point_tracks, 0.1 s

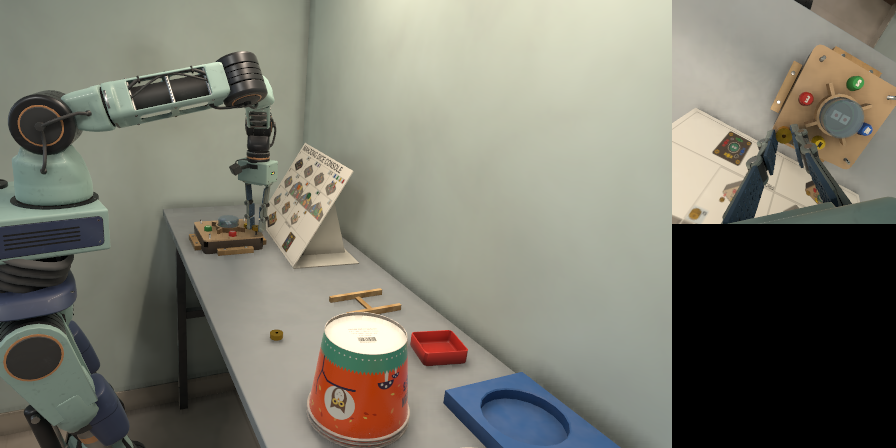R -227 -4 1478, -7 95 31, -91 -19 36, 25. Base. Camera 543, 7 -95 -31
0: (256.6, 180.8, 1.441)
1: (262.3, 223.1, 1.470)
2: (248.9, 220.2, 1.486)
base: (0.000, 0.000, 0.000)

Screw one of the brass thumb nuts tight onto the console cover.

0: (256.6, 182.6, 1.442)
1: (261.5, 224.6, 1.472)
2: (249.7, 222.1, 1.486)
